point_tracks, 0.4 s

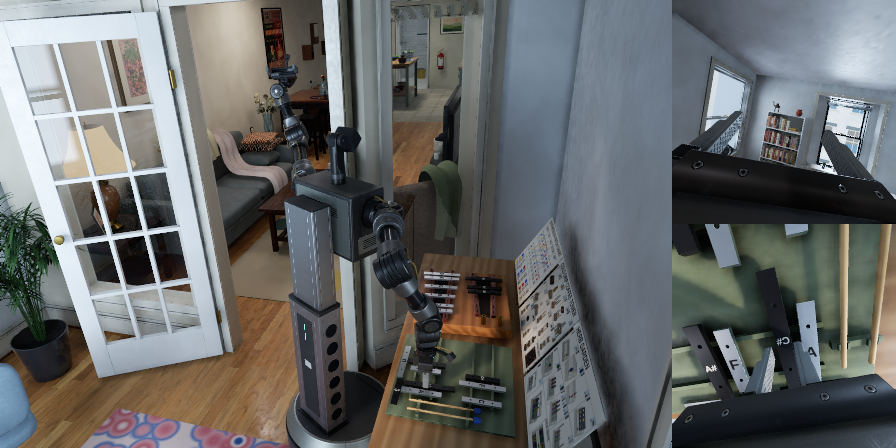R 316 549 1673, 7 91 41, -26 41 -88, 28. L -251 -706 2164, -4 9 -100, -100 8 5, 110. Base. Camera 1241, -6 -91 -40
0: (425.6, 352.2, 1.624)
1: (425.9, 375.0, 1.694)
2: (424.6, 384.5, 1.652)
10: (283.6, 73.2, 2.283)
11: (265.4, 68.6, 2.167)
12: (293.8, 65.9, 2.161)
base: (0.000, 0.000, 0.000)

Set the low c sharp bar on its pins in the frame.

0: (425.7, 354.7, 1.629)
1: (426.0, 377.3, 1.699)
2: (424.7, 386.8, 1.656)
10: (283.7, 73.2, 2.283)
11: (265.5, 68.6, 2.167)
12: (293.9, 65.9, 2.161)
